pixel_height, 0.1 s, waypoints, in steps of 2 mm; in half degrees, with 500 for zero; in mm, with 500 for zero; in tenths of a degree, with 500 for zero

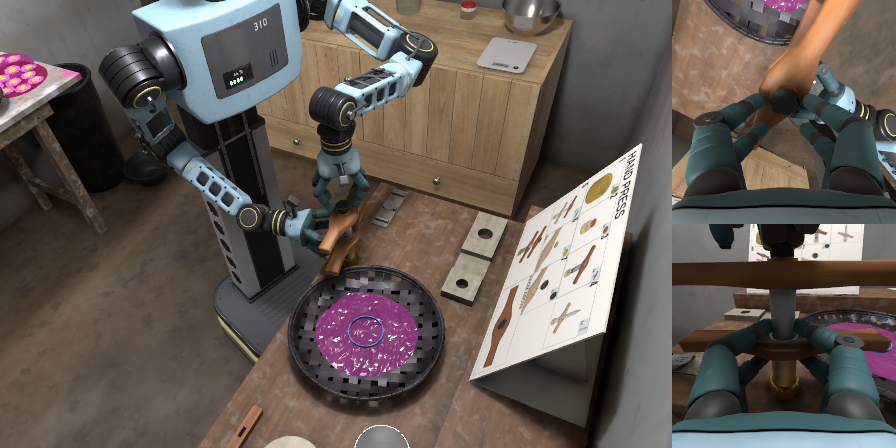R -51 858 785, 95 0 -32, -32 0 -95, 16, tips 18 -17 130, 19 15 129, -19 20 130, -19 -20 130. L -49 760 802, 0 100 -2, -99 0 -14, 38, tips 18 27 131, 19 -27 131, -19 -27 131, -19 27 131. Base. Camera 1745, -6 72 69, 100 8 0

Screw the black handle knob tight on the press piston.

R343234444500500501486t501530483i501456466m500451454r500550452 L338197492500473500499t500501500i500500500r500499500 B500500501
